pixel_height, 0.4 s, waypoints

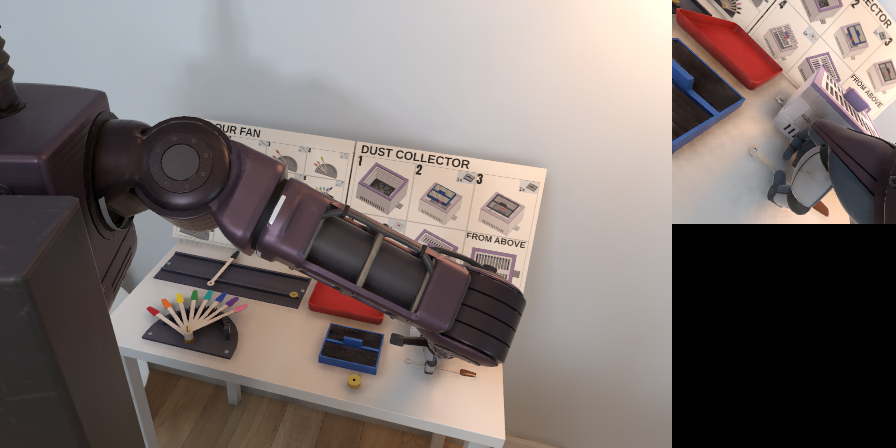R 209 717 635, -1 100 -1, 24 1 97, 8, tips 15 25 90, 15 54 92, 5 37 62, -8 34 55, -18 33 50. Base. Camera 722, 3 55 84, 100 -5 0

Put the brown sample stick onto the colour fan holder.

R427365000501500499499t500500500i500500500m500499499r500500499l500500500 B500500500
